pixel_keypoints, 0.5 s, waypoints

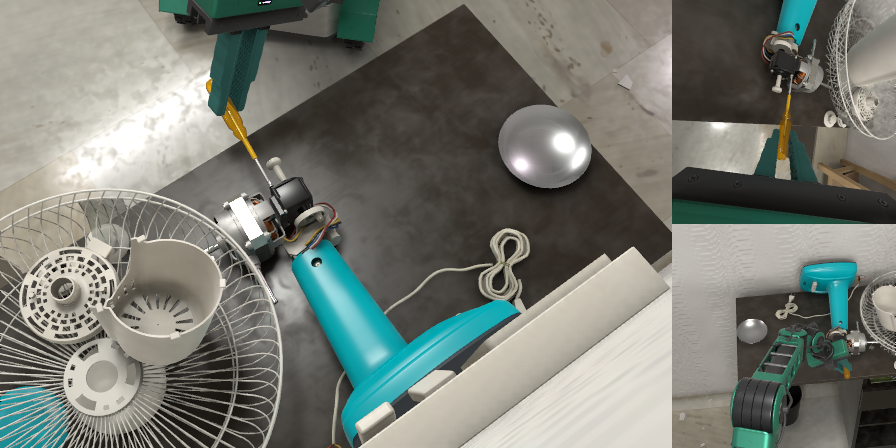R -133 -151 925, -28 68 68, -75 29 -60, 17. Camera 901, 0 -35 -94

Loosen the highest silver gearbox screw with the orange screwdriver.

R455201578399319502393315505
